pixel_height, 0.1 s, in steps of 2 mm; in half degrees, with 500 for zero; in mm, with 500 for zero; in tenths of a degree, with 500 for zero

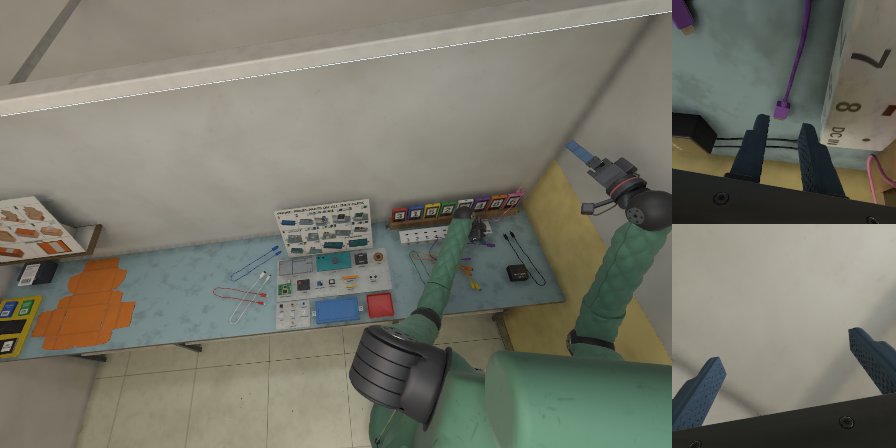R 563 685 577, -27 13 95, -74 -66 -12, 110. L 525 1365 689, 56 82 -11, 19 0 98, 27. Base. Camera 1422, -10 85 51, 99 11 0

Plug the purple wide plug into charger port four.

R581153369 L485239023 B500500500
